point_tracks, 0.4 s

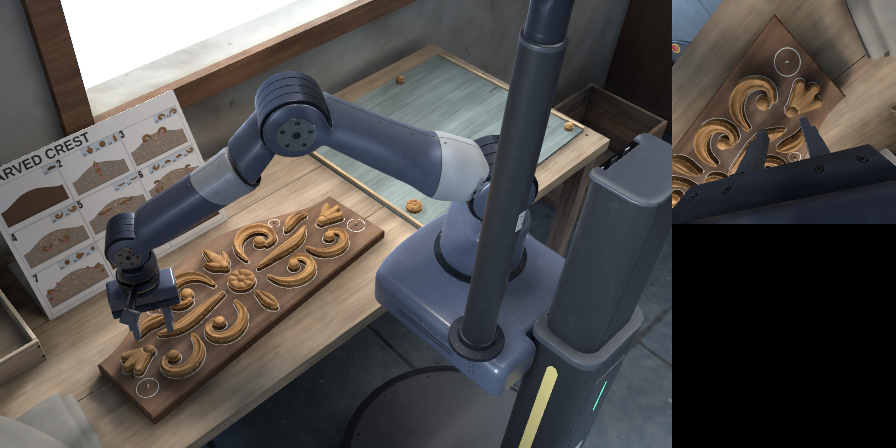R -325 184 1312, 0 71 70, -95 21 -22, 46. Base. Camera 1136, 0 -71 -70
0: (139.7, 282.7, 1.227)
1: (170.5, 322.3, 1.319)
2: (133.1, 331.5, 1.304)
base: (0.000, 0.000, 0.000)

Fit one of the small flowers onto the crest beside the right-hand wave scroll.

0: (198.8, 252.2, 1.277)
1: (225.1, 294.3, 1.366)
2: (189.1, 299.2, 1.357)
